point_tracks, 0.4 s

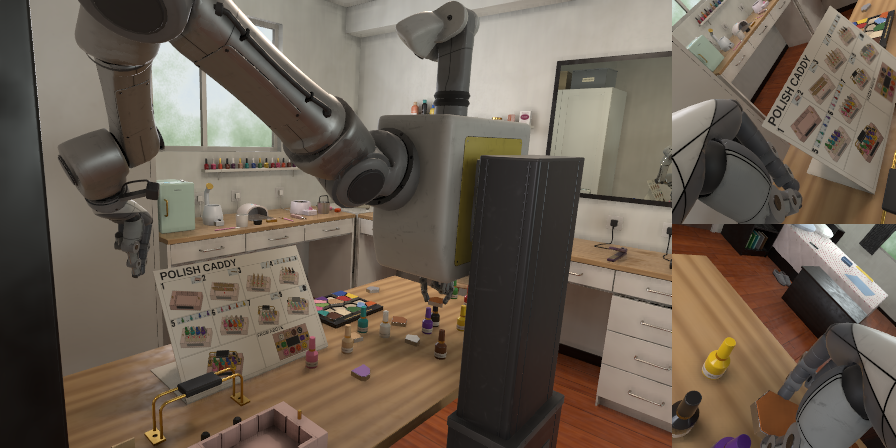R 301 222 1334, 0 98 19, 92 8 -38, 23, tips 14 23 134, 17 75 135, 7 48 68, -11 47 60. L -364 81 822, -4 98 22, 6 22 -97, 0, tips 17 -41 133, 20 -54 135, 7 -47 74, -11 -44 65. Base. Camera 579, 3 -98 -19
0: (437.8, 258.6, 1.311)
1: (428.7, 296.5, 1.342)
2: (443.1, 298.5, 1.326)
3: (0.014, 0.023, 0.134)
4: (0.017, 0.075, 0.135)
5: (0.007, 0.048, 0.068)
6: (-0.011, 0.047, 0.060)
10: (133.1, 202.8, 0.796)
11: (135.0, 268.8, 0.812)
12: (139.0, 265.4, 0.832)
13: (0.017, -0.041, 0.133)
14: (0.020, -0.054, 0.135)
15: (0.007, -0.047, 0.074)
16: (-0.011, -0.044, 0.065)
base: (0.000, 0.000, 0.000)

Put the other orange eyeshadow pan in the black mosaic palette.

0: (413.0, 251.3, 1.347)
1: (407.9, 288.3, 1.378)
2: (414.6, 290.6, 1.357)
3: (0.015, 0.037, 0.131)
4: (0.019, 0.060, 0.131)
6: (-0.011, 0.046, 0.060)
10: (132.9, 202.9, 0.796)
11: (134.8, 268.9, 0.812)
12: (138.9, 265.5, 0.832)
13: (0.018, -0.045, 0.133)
14: (0.019, -0.056, 0.135)
